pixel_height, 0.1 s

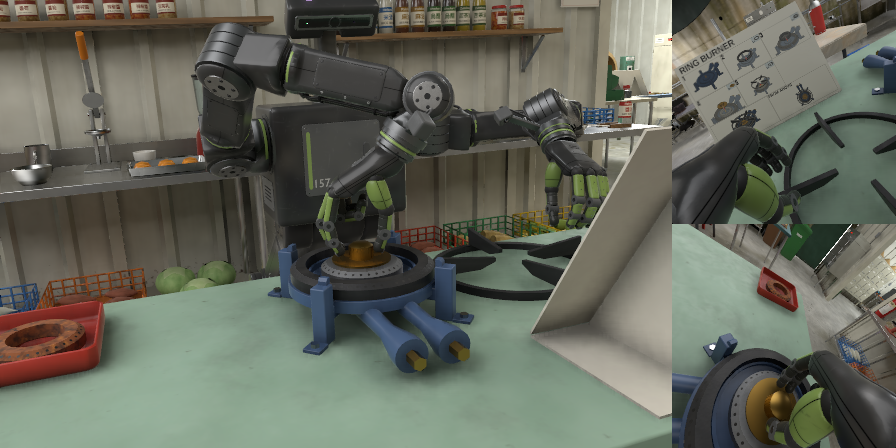R 20 230 777, 1 100 0, -100 1 7, 40, tips 15 19 124, 23 74 125, 6 74 125, -10 40 66, -21 39 59. L 367 250 929, -16 97 -21, -31 15 94, 32, tips 15 -23 124, 21 -71 125, 4 -70 125, -12 -71 121, -27 -73 110. Base. Camera 325, -1 25 97, 100 5 0

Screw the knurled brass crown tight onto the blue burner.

R358242096500442500499t500500500i500500500m500500500r500500499l500500500 L563218075t500500500i500499500m499499500r500499500l500500500 B500500500
